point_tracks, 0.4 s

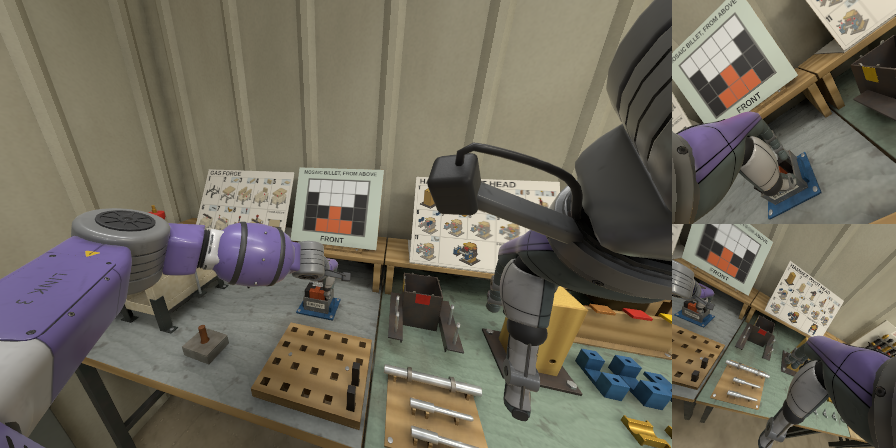R 163 111 213, 0 94 34, 49 -30 82, 96, tips 15 -12 123, 21 106 124, 4 106 125, -13 107 122. L -17 194 659, 3 86 51, -20 50 -84, 13, tips 15 -27 124, 15 -66 126, 7 -44 68, -10 -40 61. Base. Camera 1280, 0 -94 -34
0: (547.1, 221.0, 0.172)
1: (516.9, 397.0, 0.166)
2: (499.4, 303.7, 0.261)
3: (0.015, -0.012, 0.123)
4: (0.021, 0.106, 0.124)
5: (0.004, 0.106, 0.125)
6: (-0.013, 0.107, 0.122)
10: (327.3, 256.8, 0.598)
11: (327.8, 293.2, 0.645)
12: (330.4, 284.7, 0.673)
13: (0.015, -0.027, 0.124)
14: (0.015, -0.066, 0.126)
15: (0.007, -0.044, 0.068)
16: (-0.010, -0.040, 0.061)
base: (0.000, 0.000, 0.000)

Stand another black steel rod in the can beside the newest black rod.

0: (546.8, 221.0, 0.172)
1: (516.7, 396.8, 0.166)
2: (499.3, 303.7, 0.261)
10: (338.2, 274.7, 0.517)
11: (337.6, 316.7, 0.558)
12: (340.1, 306.6, 0.586)
15: (0.006, -0.044, 0.071)
16: (-0.010, -0.040, 0.065)
